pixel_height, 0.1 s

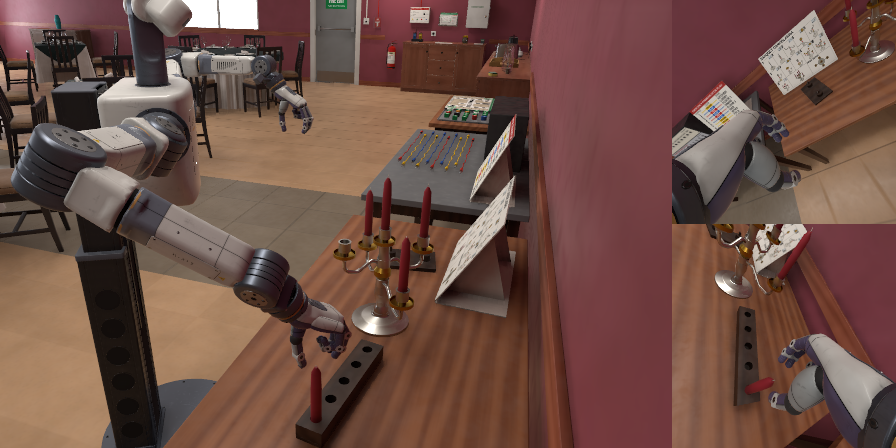R -24 583 748, 0 100 0, 86 -1 51, 47, tips 15 16 125, 24 78 125, 7 78 125, -10 40 66, -22 39 60. L -134 395 1698, 0 100 0, -97 0 24, 55, tips 15 -12 125, 24 -82 125, 6 -82 126, -10 -40 66, -21 -39 59. Base. Camera 769, 1 40 92, 100 -2 0

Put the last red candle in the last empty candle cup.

R316358177500500500501t500500500m499500500r500500499l500500500 L293128373500500500501t500500500r500500500l500500499 B500500500
